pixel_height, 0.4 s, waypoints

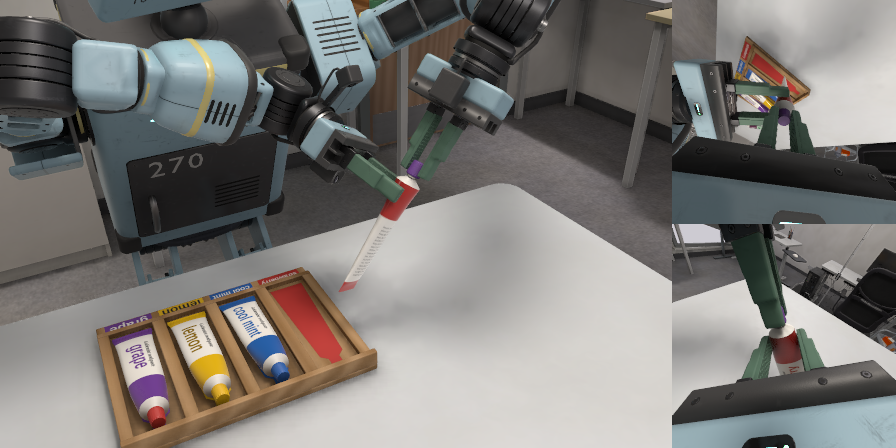R 59 373 695, 71 38 -59, -39 -48 -78, 36. L 86 342 702, -52 82 -25, 70 24 -67, 16. Base. Camera 553, -2 51 86, 100 5 0

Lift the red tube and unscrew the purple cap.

R397190180500499500493 L417164211489519495515 B500500500
